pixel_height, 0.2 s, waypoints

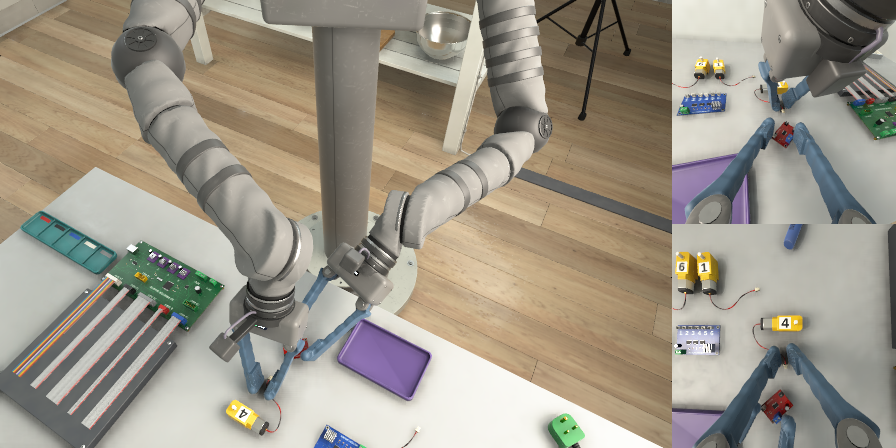R -116 706 242, -13 92 -36, -94 0 35, 10. L -60 691 303, -65 51 -56, -66 0 75, 31. Camera 724, -1 79 61, 100 1 0

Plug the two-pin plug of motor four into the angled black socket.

R264384016495500501500 L302340034500500500469
